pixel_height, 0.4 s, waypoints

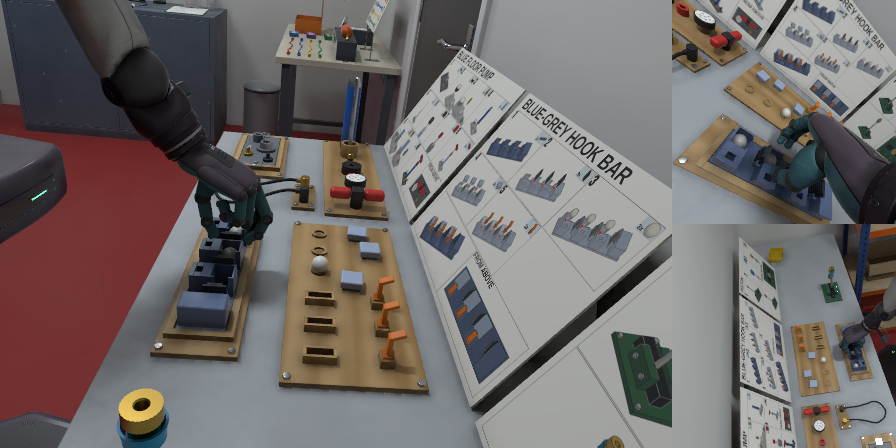R -111 365 641, 0 100 0, 100 0 3, 35, tips 15 22 124, 24 71 125, 7 72 125, -10 41 64, -21 39 59. Camera 424, 5 47 88, 99 -10 0

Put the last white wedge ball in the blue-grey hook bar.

R307227072500478501499t500500500i500500500m500500500r500500501l500500500
